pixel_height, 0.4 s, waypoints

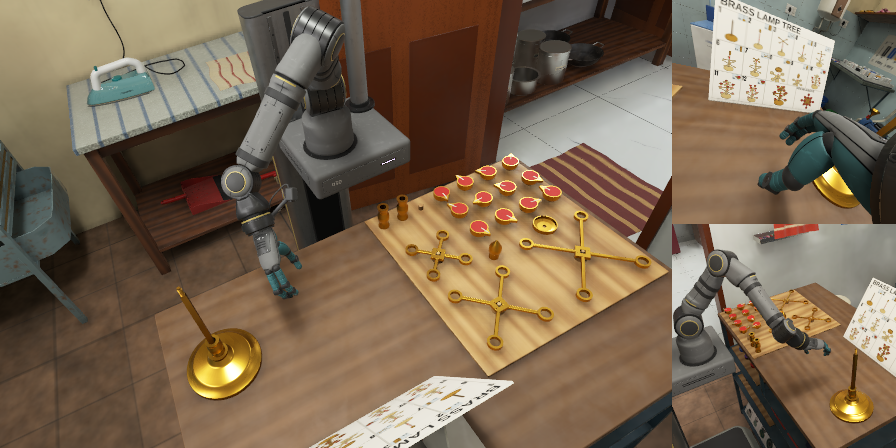R -166 700 546, 43 90 -5, -10 -1 -99, 54, tips 13 6 104, 18 72 105, 4 73 105. Base. Camera 830, -9 71 70, 99 12 0

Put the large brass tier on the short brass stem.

R380268123500476502499t499500500i500501500m500500500 B500500500
